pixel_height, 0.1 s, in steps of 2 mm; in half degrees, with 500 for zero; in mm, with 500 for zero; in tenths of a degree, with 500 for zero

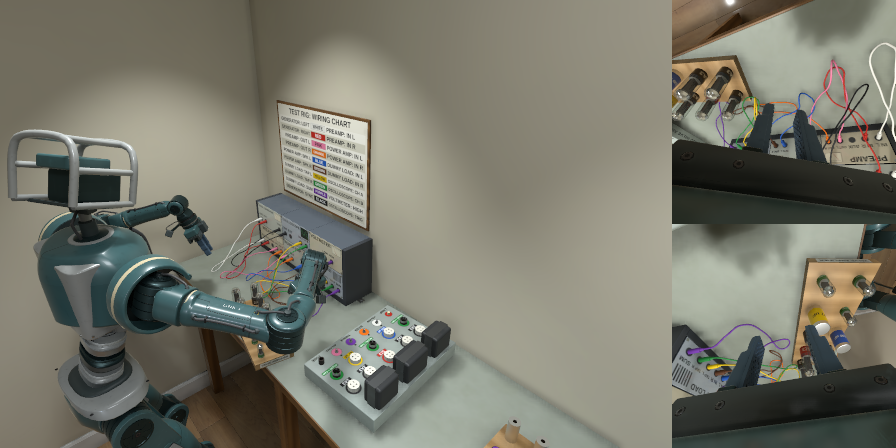R -126 812 1059, -23 94 25, -75 -1 -67, 50. L -508 773 1360, 37 93 4, -14 1 99, 25. Base. Camera 1779, -1 44 90, 100 2 0

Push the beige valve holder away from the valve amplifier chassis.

R300304485500500500500 L206249504501500500500 B471496518
